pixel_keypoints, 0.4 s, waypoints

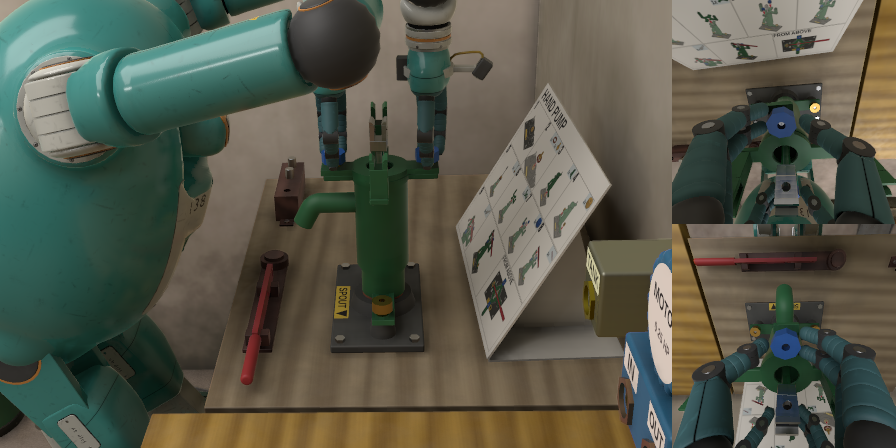R -4 -100 1357, 5 90 44, 1 -44 90, 33, tips 0 -25 145, 12 25 147, -12 24 146. L 128 -101 1348, 5 90 44, -18 44 -88, 34, tips 0 25 145, 12 -25 146, -12 -26 147. Base. Camera 757, -4 -90 -44

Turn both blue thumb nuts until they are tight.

R492266500509396508486385493t500503500i500495500m500496500 L592262500603394506581381495t500496500i500504500m500505500 B500500500
